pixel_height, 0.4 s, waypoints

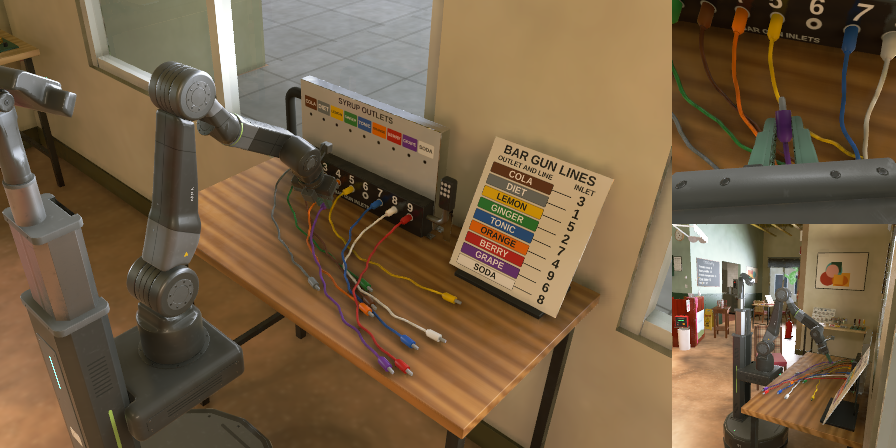R -35 967 1544, 23 86 45, 89 0 -46, 16. Base. Camera 1061, 0 56 83, 100 0 0

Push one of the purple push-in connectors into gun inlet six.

R343195086501530499484 B500500500
